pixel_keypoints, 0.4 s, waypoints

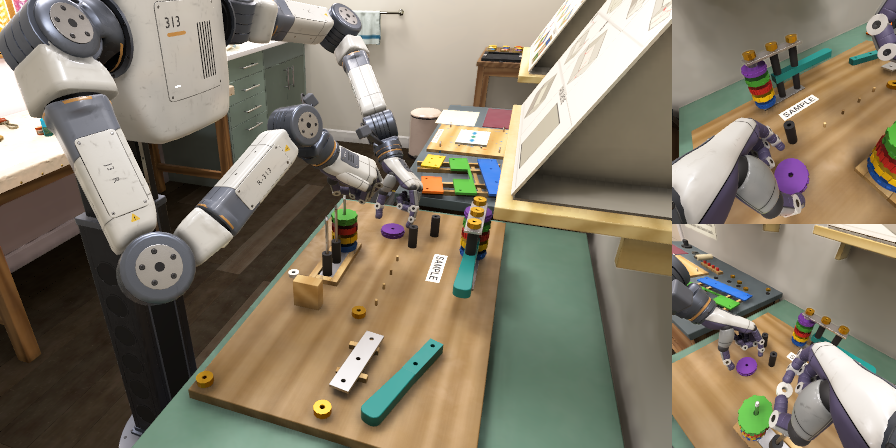R 39 -55 977, 2 61 79, 100 0 -2, 8, tips 18 30 106, 18 62 108, 7 44 67, -10 42 59, -21 40 54. L 133 -14 1119, -25 96 12, -81 -27 52, 42, tips 14 -8 124, 15 -86 126, 6 -43 74, -10 -41 66, -21 -39 59. Base. Camera 567, -1 -89 -46

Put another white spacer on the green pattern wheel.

R513387530504451526513450529t500501499i501496498m500500500r500500500l500500500 L571413499546484498568494501t500500500i500500500m500500500r500500500l500500500 B500501500
